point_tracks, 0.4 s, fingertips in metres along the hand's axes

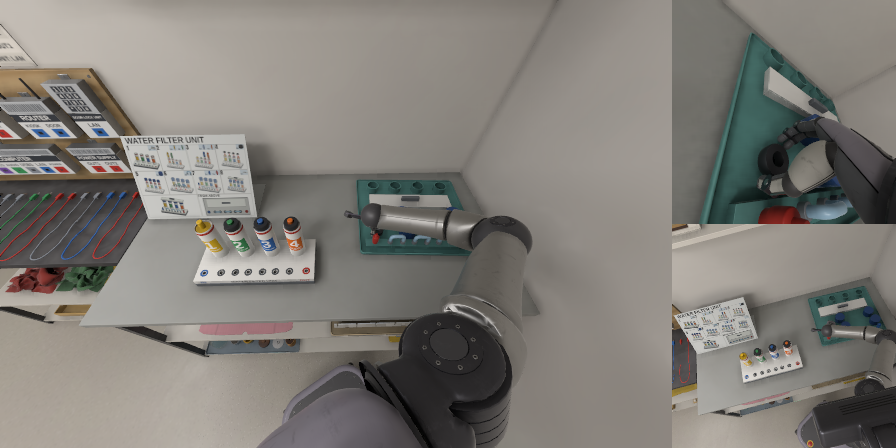R 151 17 814, 0 61 79, 59 -64 50, 49, tips 12 8 104, 20 70 105, 5 70 105, -8 34 55. Base. Head -31 52. Camera 675, 0 -62 -78
0: (381.8, 205.4, 0.720)
1: (371.7, 234.0, 0.797)
2: (381.1, 221.7, 0.832)
3 thumb: (0.012, 0.008, 0.104)
4 index: (0.020, 0.070, 0.105)
5 middle: (0.005, 0.070, 0.105)
6 ring: (-0.008, 0.034, 0.055)
base: (0.000, 0.000, 0.000)
head: (-0.538, 0.901)

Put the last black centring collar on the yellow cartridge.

0: (382.0, 205.6, 0.720)
1: (372.7, 233.2, 0.800)
2: (380.5, 222.9, 0.829)
3 thumb: (0.013, 0.015, 0.104)
4 index: (0.020, 0.063, 0.105)
5 middle: (0.005, 0.063, 0.105)
